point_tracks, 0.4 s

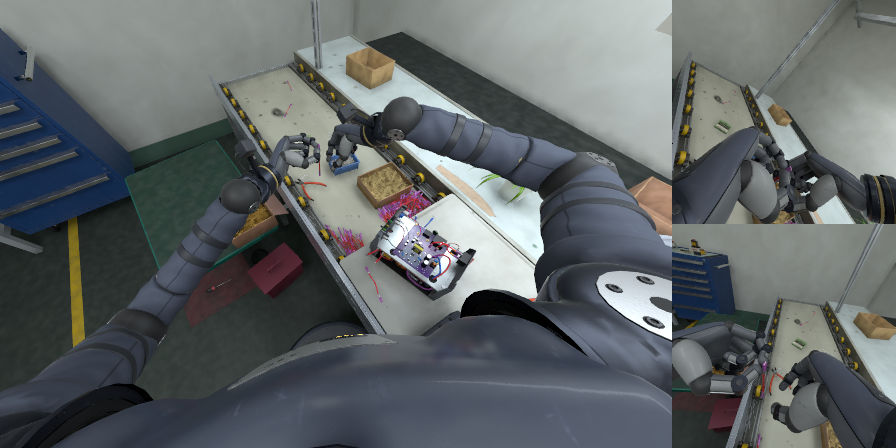R -11 -163 588, -43 58 69, -33 -81 48, 9, tips 15 30 125, 16 65 126, 6 44 74, -10 40 66, -22 39 60. L -38 -183 541, 93 -19 31, 33 82 -48, 0, tips 18 -36 106, 19 -54 108, 7 -45 65, -10 -41 58, -22 -41 53. Base. Head -13 60. Camera 730, 0 -50 -86
0: (353.1, 119.8, 0.505)
1: (332.7, 164.7, 0.581)
2: (329.2, 157.3, 0.595)
3: (0.015, 0.030, 0.125)
4: (0.016, 0.065, 0.126)
5: (0.006, 0.044, 0.074)
6: (-0.010, 0.040, 0.066)
7: (-0.022, 0.039, 0.060)
10: (268.5, 152.0, 0.503)
11: (320.5, 150.1, 0.536)
12: (318.1, 144.7, 0.546)
13: (0.018, -0.036, 0.106)
14: (0.019, -0.054, 0.108)
15: (0.007, -0.045, 0.065)
16: (-0.010, -0.041, 0.058)
17: (-0.022, -0.041, 0.053)
base: (0.000, 0.000, 0.000)
head: (-0.229, 1.041)

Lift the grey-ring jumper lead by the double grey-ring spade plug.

0: (353.5, 120.1, 0.502)
1: (332.9, 165.2, 0.578)
2: (329.3, 157.7, 0.592)
3: (0.015, 0.031, 0.124)
4: (0.015, 0.065, 0.125)
6: (-0.010, 0.041, 0.066)
10: (268.4, 152.3, 0.501)
11: (320.7, 150.4, 0.534)
12: (318.3, 144.9, 0.543)
13: (0.018, -0.039, 0.105)
14: (0.019, -0.052, 0.106)
16: (-0.010, -0.042, 0.058)
17: (-0.021, -0.040, 0.053)
base: (-0.078, 0.000, 0.000)
